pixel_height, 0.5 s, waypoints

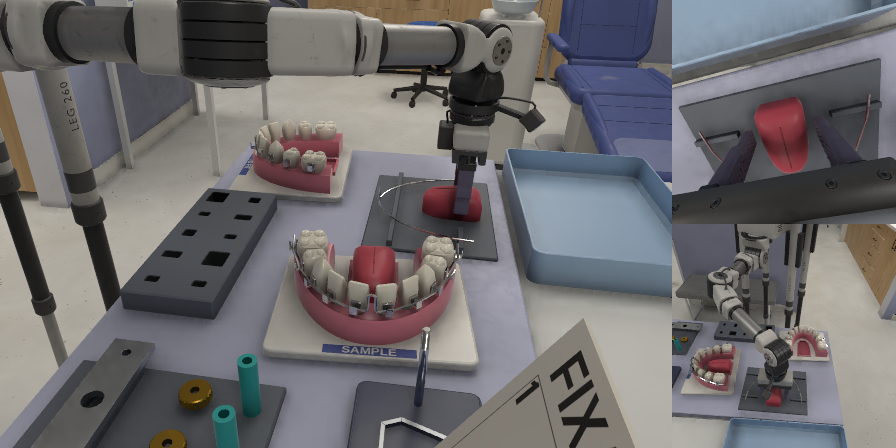R 198 374 754, -1 100 -1, -18 -1 -98, 70. Base. Camera 414, 0 49 87, 100 -1 0

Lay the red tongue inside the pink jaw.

R459199030500500500493
